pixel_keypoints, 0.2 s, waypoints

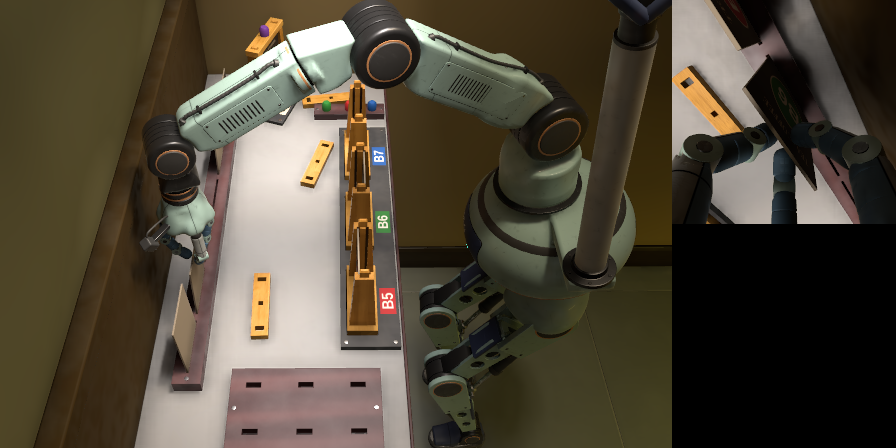R -249 49 1231, 1 66 75, -50 -65 57, 12, tips 0 -14 147, 12 7 147, -12 7 147. Base. Camera 1095, -1 -66 -75

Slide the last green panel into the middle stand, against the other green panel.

R348472500362546502357534498t500505500i495497500m505497500 B500500500
